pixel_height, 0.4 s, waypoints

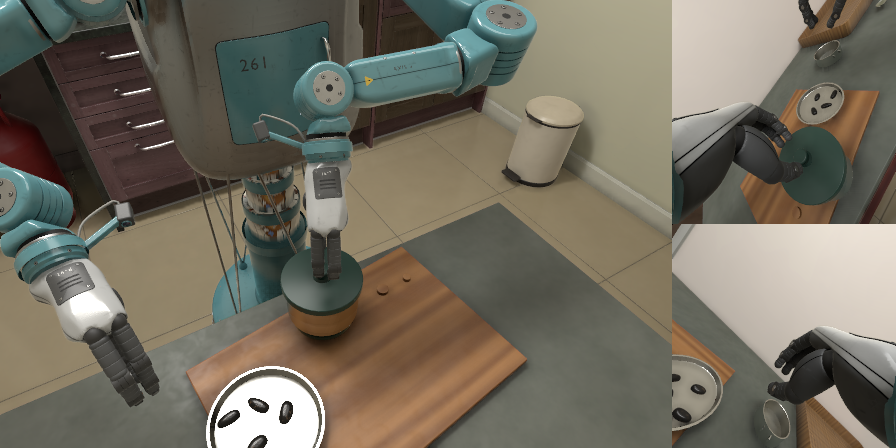R -203 438 213, 31 87 -39, 54 -49 -69, 23, tips 15 28 124, 23 66 125, 6 66 126. L -16 475 416, 0 100 -1, -14 1 99, 36, tips 15 -21 124, 24 -72 125, 6 -72 126. Base. Camera 633, 0 70 71, 100 0 0

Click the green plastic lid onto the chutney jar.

R137378194500500500499t500500500i500500500m500500500 L366231202481495496501t500500500i500500500m500499500
